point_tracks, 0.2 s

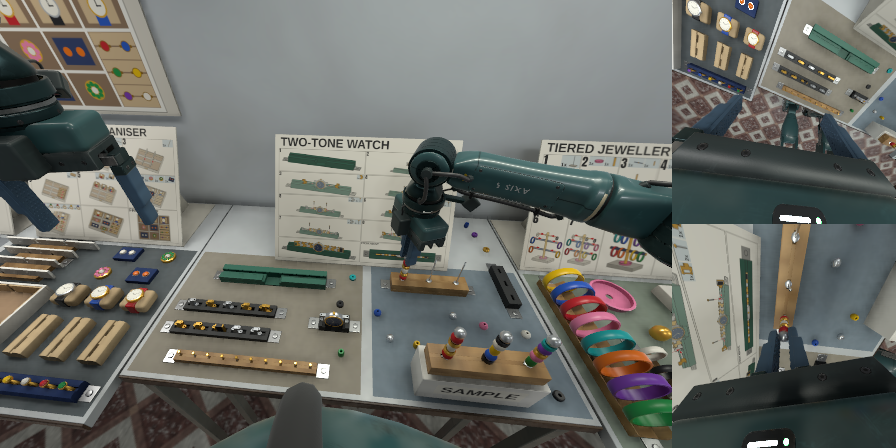R 148 65 533, 0 76 64, 26 62 -74, 14. L -300 -9 327, 0 76 65, 99 -7 9, 110. Base. Camera 492, 0 -77 -64
0: (419.5, 207.5, 0.456)
1: (403.6, 248.9, 0.546)
2: (411.3, 260.6, 0.521)
10: (21.9, 117.3, 0.249)
11: (150.6, 212.0, 0.333)
12: (38.9, 219.0, 0.321)
base: (0.000, 0.000, 0.000)

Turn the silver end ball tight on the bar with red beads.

0: (419.7, 207.5, 0.456)
1: (405.4, 251.2, 0.541)
2: (409.7, 258.2, 0.526)
